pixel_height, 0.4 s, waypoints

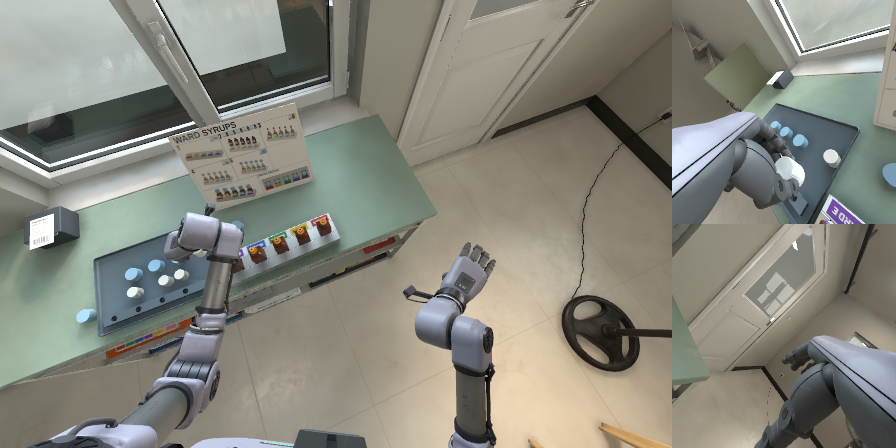R 325 671 142, 42 85 33, 49 -51 70, 96, tips 15 -12 123, 26 105 124, 5 106 125, -16 106 122, -40 102 103. L -413 733 209, 0 100 0, 100 0 -3, 26, tips 15 -27 124, 22 -67 125, 5 -68 125, -12 -42 56, -28 -40 51. Base. Camera 916, 0 93 36, 100 0 0

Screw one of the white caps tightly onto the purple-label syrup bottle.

R458265244500500500500t500500500 L196247183500500500485t501483495i499507498m500509497r500500501l500500500 B420466447
